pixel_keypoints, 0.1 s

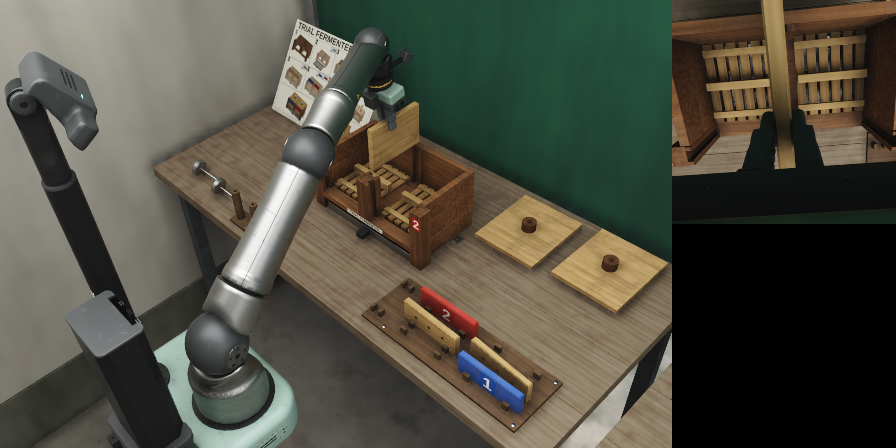R 126 -243 1686, 22 65 73, 66 45 -60, 14. Base. Camera 1234, -9 -74 -66

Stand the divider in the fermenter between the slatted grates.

R542289499548346497554350502 B500500500
